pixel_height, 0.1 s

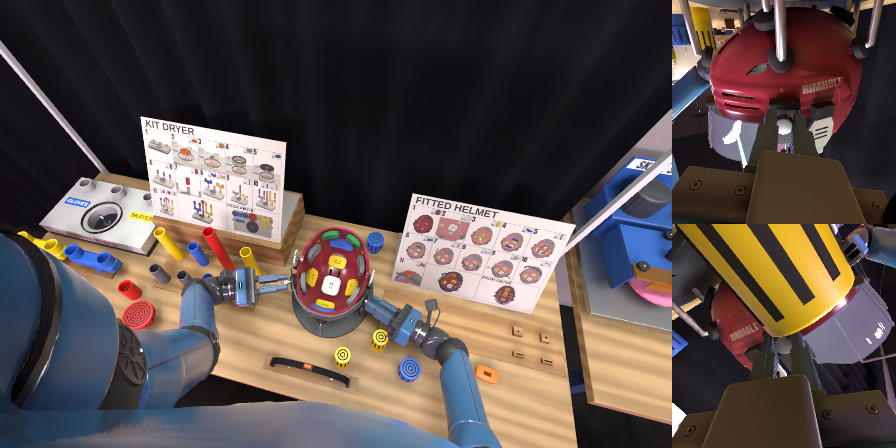R 97 841 314, -81 6 58, -54 -44 -72, 17. L -143 831 370, 98 6 16, -15 -22 96, 16. Base. Head 14 56. Camera 971, 0 83 56, 100 0 0

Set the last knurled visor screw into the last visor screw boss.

R371303130500500500483 L283283139520503503484 B500500500 E500500
